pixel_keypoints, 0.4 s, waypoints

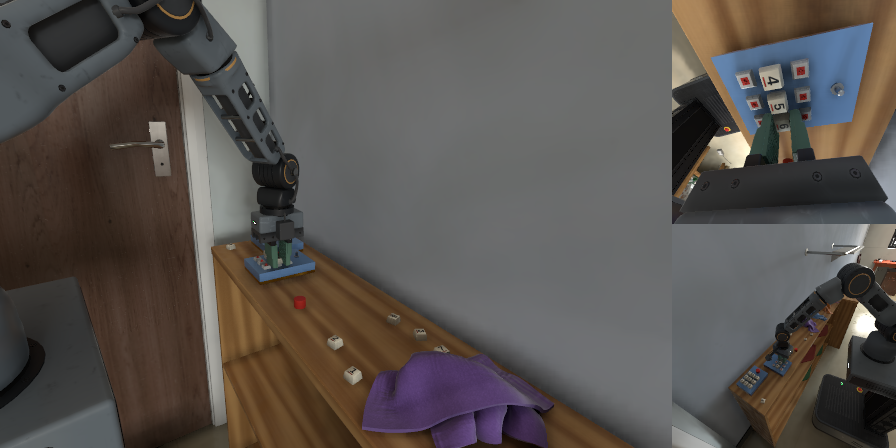R -123 74 720, -3 96 29, 84 -14 53, 17. Base. Camera 318, 2 -96 -28

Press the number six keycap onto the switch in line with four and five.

R440468501431554494453547506 B500500500
